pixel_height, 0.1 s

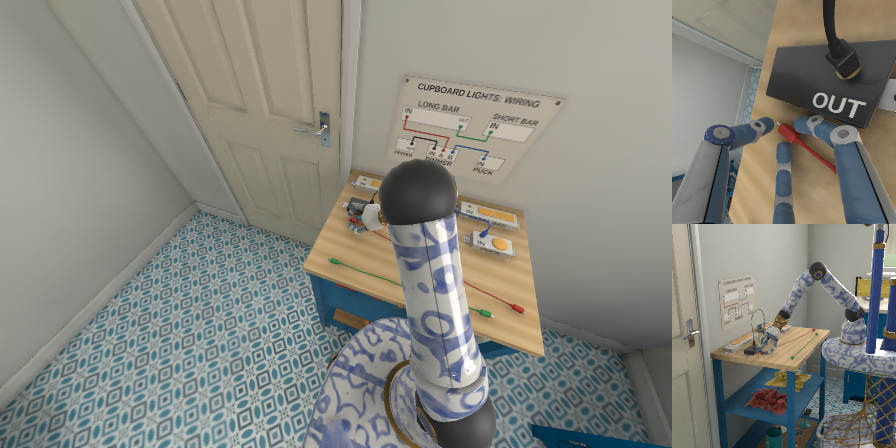R 67 639 502, -55 69 48, 52 73 -45, 28, tips 0 -22 146, 19 11 147, -19 11 147. Base. Camera 660, 0 80 60, 100 0 0

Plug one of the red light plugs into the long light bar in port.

R353218018500500500492t500505500i496497500m505498500
